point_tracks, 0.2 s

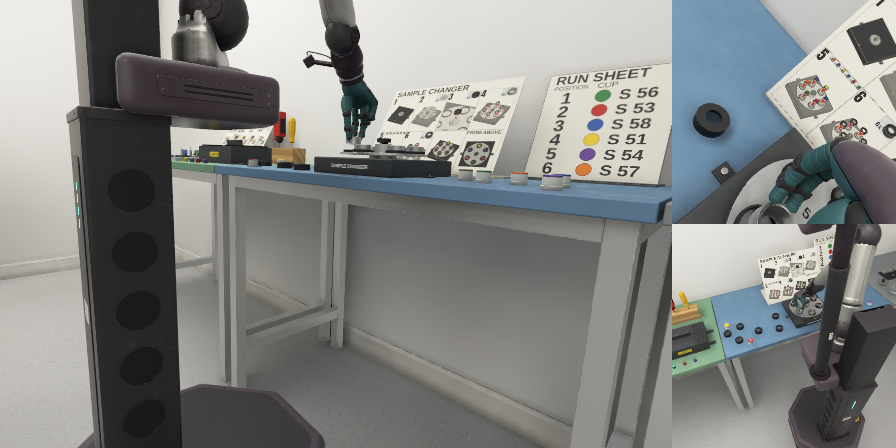R 45 -228 989, -3 98 18, 45 -14 88, 32, tips 14 22 124, 24 68 125, 6 69 126, -11 43 56, -22 42 51. Base. Camera 861, 3 -98 -17
0: (354.3, 85.7, 0.968)
1: (348.1, 133.8, 0.966)
2: (356.3, 135.0, 1.012)
3: (0.014, 0.022, 0.124)
4: (0.024, 0.068, 0.125)
5: (0.006, 0.069, 0.126)
6: (-0.011, 0.043, 0.056)
7: (-0.022, 0.042, 0.051)
base: (0.000, 0.000, 0.000)

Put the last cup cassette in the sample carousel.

0: (354.0, 91.0, 0.972)
1: (349.1, 139.0, 0.976)
2: (354.9, 139.8, 1.009)
3: (0.016, 0.046, 0.118)
4: (0.023, 0.057, 0.122)
5: (0.006, 0.055, 0.121)
6: (-0.011, 0.044, 0.055)
7: (-0.021, 0.041, 0.051)
